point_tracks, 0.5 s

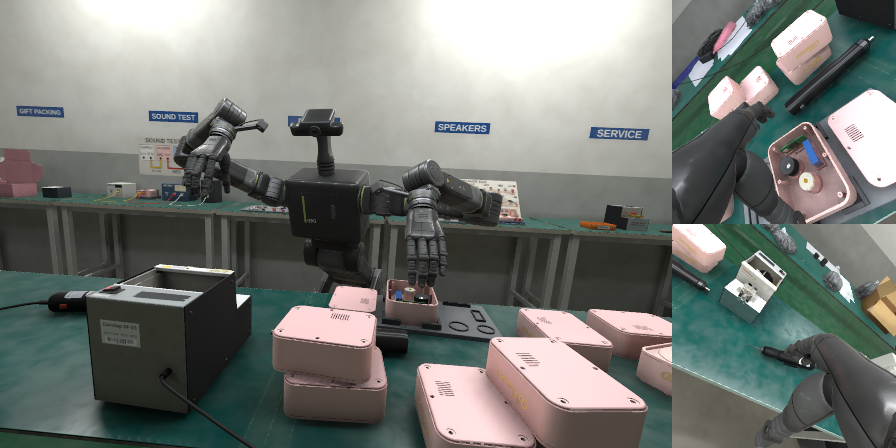R -299 -83 791, -5 98 17, -16 16 -97, 96, tips 15 -12 123, 21 106 124, 4 106 125, -13 107 122, -28 104 102. L 158 104 662, -5 98 17, 16 -16 97, 96, tips 15 35 108, 21 -127 109, 4 -129 110, -12 -124 109, -32 -120 89. Base. Camera 303, 5 -98 -17
0: (213.6, 139.8, 0.770)
1: (226.1, 188.2, 0.848)
2: (201.2, 191.1, 0.735)
3: (0.015, -0.012, 0.123)
4: (0.021, 0.106, 0.124)
5: (0.004, 0.106, 0.125)
6: (-0.013, 0.107, 0.122)
7: (-0.028, 0.104, 0.102)
10: (416.1, 215.8, 0.642)
11: (409.1, 264.8, 0.719)
12: (413.1, 282.5, 0.606)
13: (0.015, 0.035, 0.108)
14: (0.021, -0.127, 0.109)
15: (0.004, -0.129, 0.110)
16: (-0.012, -0.124, 0.109)
17: (-0.032, -0.120, 0.089)
base: (0.000, 0.000, 0.000)

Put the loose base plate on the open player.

0: (213.6, 139.9, 0.770)
1: (226.1, 188.3, 0.848)
2: (201.2, 191.2, 0.735)
10: (386.6, 214.7, 0.651)
11: (382.8, 263.2, 0.728)
12: (381.9, 280.3, 0.615)
13: (0.015, 0.030, 0.112)
14: (0.021, -0.123, 0.112)
15: (0.004, -0.126, 0.112)
16: (-0.013, -0.126, 0.109)
17: (-0.029, -0.121, 0.088)
